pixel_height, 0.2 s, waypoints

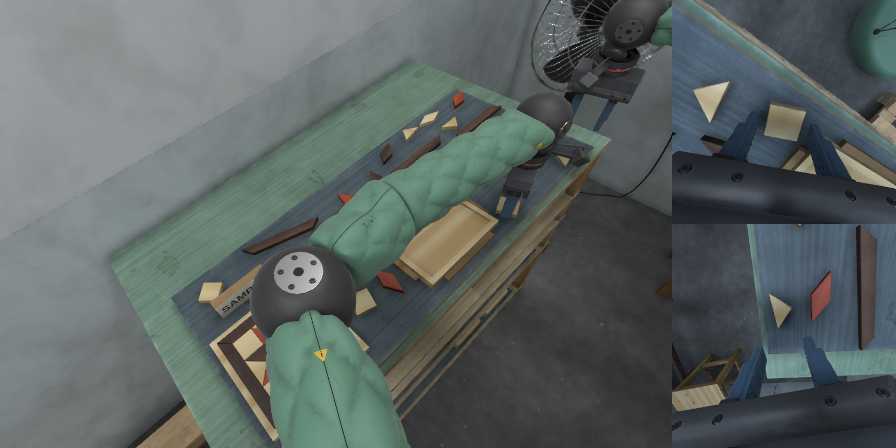R 474 556 655, 0 100 0, -79 0 62, 45. L 292 624 502, 0 100 0, -46 0 -89, 58. Camera 668, -10 79 60, 99 13 0

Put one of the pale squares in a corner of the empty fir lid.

R584119112 L509201038500500500500
